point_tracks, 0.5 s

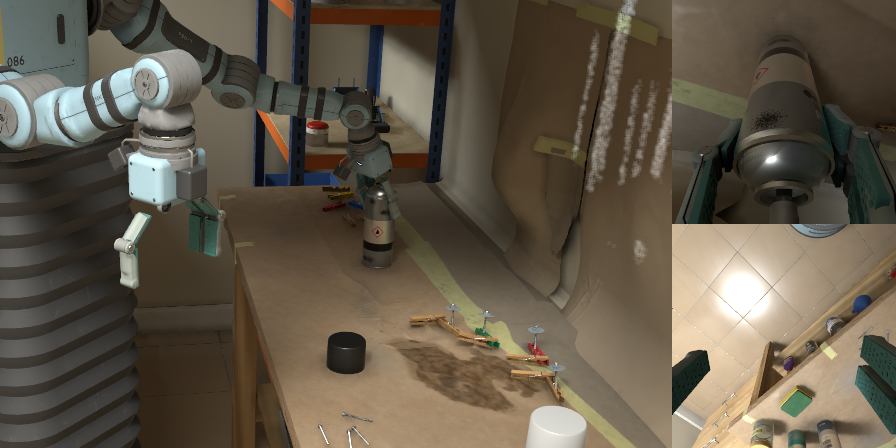R -201 54 1143, -5 94 35, 54 -27 80, 120. L 99 -38 1991, 26 81 53, -58 -31 75, 65. Camera 785, 5 -94 -35
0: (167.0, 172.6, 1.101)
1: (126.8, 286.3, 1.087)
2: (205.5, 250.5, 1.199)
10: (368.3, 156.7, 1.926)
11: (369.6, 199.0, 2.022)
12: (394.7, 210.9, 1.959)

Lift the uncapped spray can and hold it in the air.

0: (177.5, 185.8, 1.119)
1: (156.6, 302.4, 1.107)
2: (217.6, 254.4, 1.223)
10: (367.8, 128.8, 1.871)
11: (371.6, 174.5, 1.963)
12: (393.1, 184.8, 1.905)
